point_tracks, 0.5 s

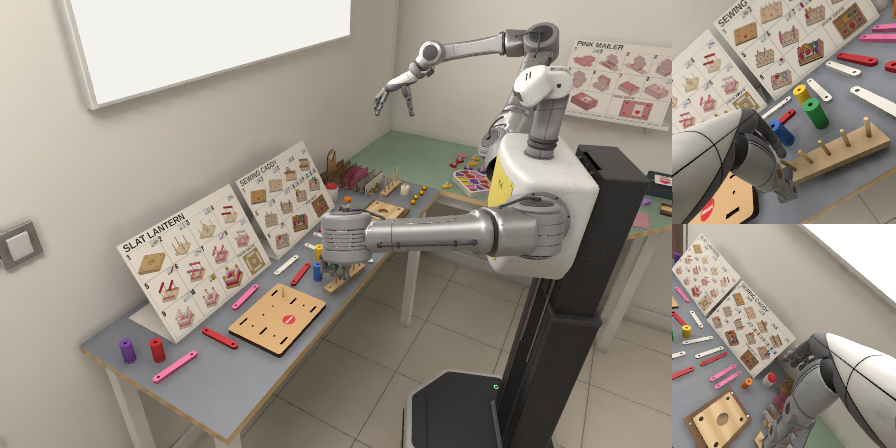R 210 -399 1614, -2 85 52, -99 -9 12, 104, tips 9 -10 133, 25 112 135, 7 113 135, -11 113 131. L 0 164 1404, -2 85 53, 86 28 -43, 6, tips 17 -34 122, 19 -67 123, 7 -47 80, -11 -43 71. Base. Camera 1720, 2 -85 -52
0: (396.7, 77.4, 1.551)
1: (411.2, 112.7, 1.606)
2: (376.5, 110.6, 1.622)
3: (0.009, -0.010, 0.133)
4: (0.025, 0.112, 0.135)
5: (0.007, 0.113, 0.135)
6: (-0.011, 0.113, 0.131)
10: (335.6, 243.9, 1.340)
11: (338.6, 277.1, 1.398)
12: (331.5, 274.3, 1.409)
13: (0.017, -0.034, 0.122)
14: (0.019, -0.067, 0.123)
15: (0.007, -0.047, 0.080)
16: (-0.011, -0.043, 0.071)
base: (0.000, 0.000, 0.000)

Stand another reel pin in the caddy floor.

0: (396.8, 77.4, 1.551)
1: (411.3, 112.7, 1.606)
2: (376.6, 110.5, 1.622)
10: (335.9, 244.0, 1.340)
11: (338.0, 276.9, 1.399)
12: (332.5, 274.7, 1.407)
13: (0.018, -0.040, 0.122)
14: (0.019, -0.063, 0.123)
15: (0.007, -0.047, 0.079)
